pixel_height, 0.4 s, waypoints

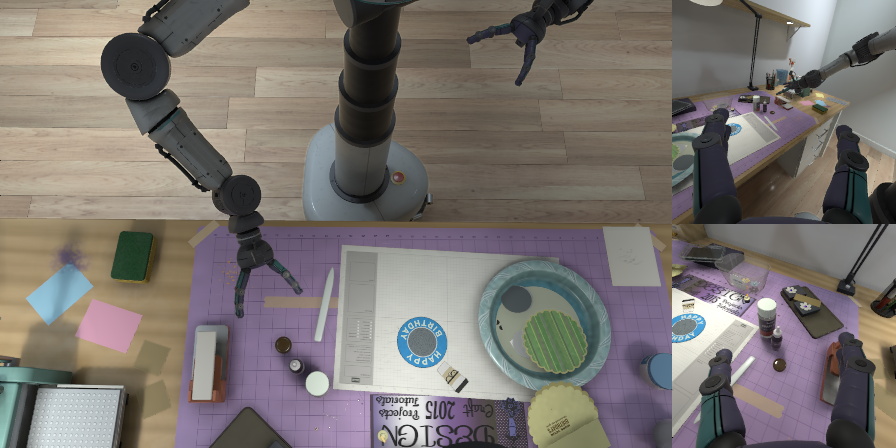R -108 808 161, 26 49 -83, -90 -19 -40, 83, tips 0 -50 96, 8 49 97, -8 49 97. L 249 672 513, -71 7 -70, -70 -3 71, 83, tips 0 50 96, 8 -49 97, -8 -49 97. Camera 979, 0 94 34, 100 0 0

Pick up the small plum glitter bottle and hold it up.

R283309201477530470500i500500500m500500500 L496057307
